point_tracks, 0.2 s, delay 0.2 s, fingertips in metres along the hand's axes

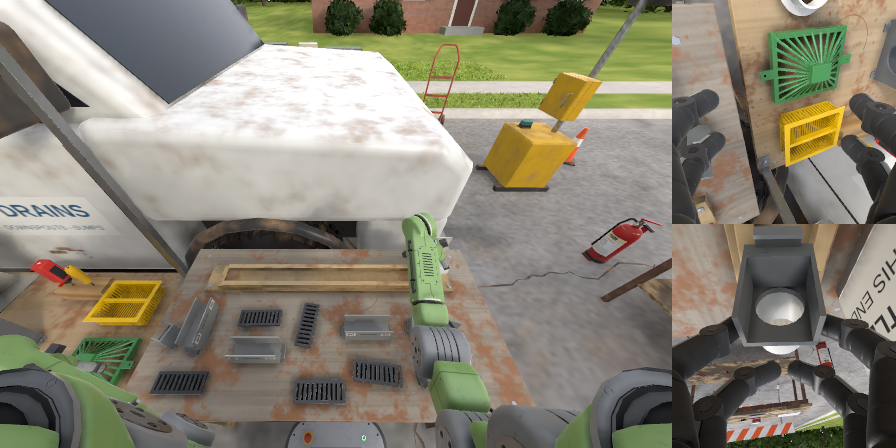R 369 136 807, 53 49 69, -7 -78 62, 50, tips 19 -36 147, 18 31 147, -18 10 142, -18 -10 142. L -637 354 530, -42 52 74, -90 -34 -28, 95, tips 18 56 146, 18 -56 147, -18 -56 147, -18 56 147. Base. Head 0 45. Camera 1657, 0 -71 -71
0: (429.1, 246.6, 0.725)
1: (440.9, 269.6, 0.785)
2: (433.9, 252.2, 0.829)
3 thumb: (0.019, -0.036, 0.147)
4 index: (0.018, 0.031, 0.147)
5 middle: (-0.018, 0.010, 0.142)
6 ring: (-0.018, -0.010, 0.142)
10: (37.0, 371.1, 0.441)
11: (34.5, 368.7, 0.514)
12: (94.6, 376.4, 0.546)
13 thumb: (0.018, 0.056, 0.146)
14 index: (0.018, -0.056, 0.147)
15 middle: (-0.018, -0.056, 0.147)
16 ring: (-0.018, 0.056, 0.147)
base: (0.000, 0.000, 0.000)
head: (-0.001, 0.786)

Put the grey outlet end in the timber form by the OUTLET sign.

0: (430.5, 246.9, 0.739)
1: (441.3, 268.4, 0.802)
2: (436.7, 254.7, 0.836)
3 thumb: (0.019, -0.029, 0.146)
4 index: (0.018, 0.020, 0.144)
5 middle: (-0.018, 0.019, 0.145)
6 ring: (-0.018, -0.019, 0.145)
10: (36.6, 371.5, 0.440)
11: (34.1, 369.1, 0.513)
12: (94.4, 376.7, 0.545)
head: (0.001, 0.785)
